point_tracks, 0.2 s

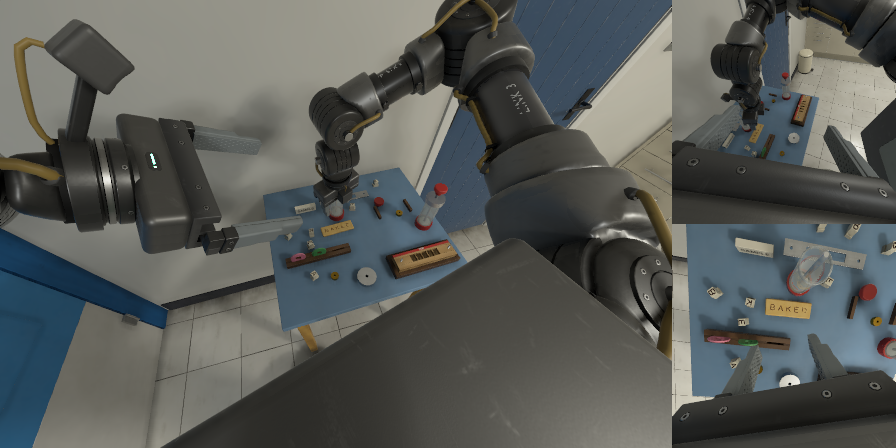R 0 -55 648, -1 43 90, 79 -55 27, 61. L -80 -48 262, 68 -13 72, 48 82 -31, 110. Camera 679, 0 -60 -80
0: (335.6, 179.0, 0.540)
1: (323.9, 211.6, 0.637)
2: (345.9, 196.8, 0.659)
10: (129.3, 181.5, 0.176)
11: (290.3, 227.8, 0.242)
12: (246.9, 142.3, 0.282)

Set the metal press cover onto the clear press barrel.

0: (344.2, 200.0, 0.533)
1: (333.6, 237.8, 0.616)
2: (350.8, 212.0, 0.658)
10: (129.9, 181.2, 0.176)
11: (290.7, 227.5, 0.242)
12: (247.3, 142.1, 0.282)
